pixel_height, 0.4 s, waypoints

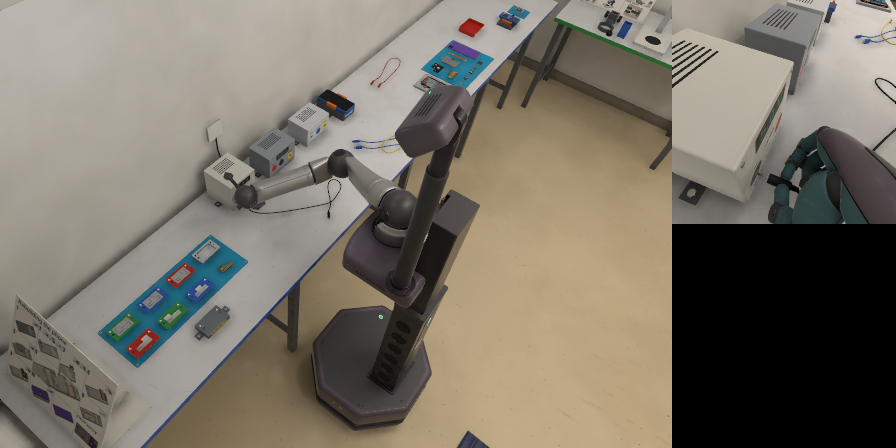R -228 1573 1275, -42 90 12, 59 17 79, 0, tips 19 35 106, 19 55 108, 6 45 62, -10 43 56, -22 42 51. Base. Camera 1612, 6 79 61, 100 -8 0

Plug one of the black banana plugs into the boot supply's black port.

R242204040500500500501t499505498i501494496m500499501r500499500l501499501 B500500500
